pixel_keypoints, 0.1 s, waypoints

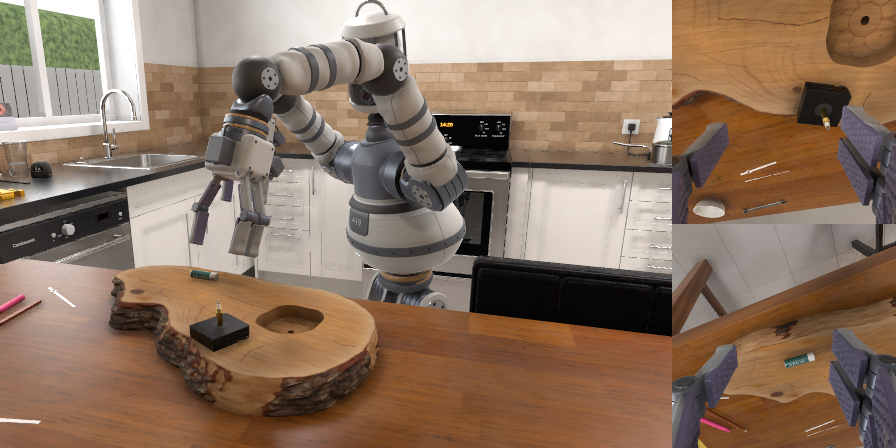R -178 -57 944, -13 99 -8, 78 5 -62, 72. L -160 23 695, -21 98 -7, 81 14 -56, 84. Camera 344, 0 -97 -25

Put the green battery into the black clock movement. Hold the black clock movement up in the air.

R405392475374484457411486464 L407420450415563445362540460
